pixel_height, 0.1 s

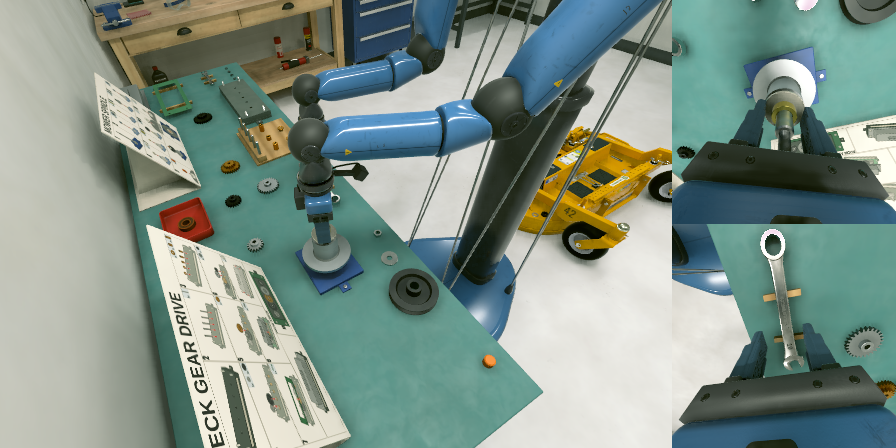R -96 596 772, 0 100 0, -86 0 -50, 50. L -66 536 466, 0 100 0, 9 0 -100, 48. Base. Camera 673, -5 75 66, 100 7 0

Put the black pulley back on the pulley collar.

R317162077 L322226139 B500500500
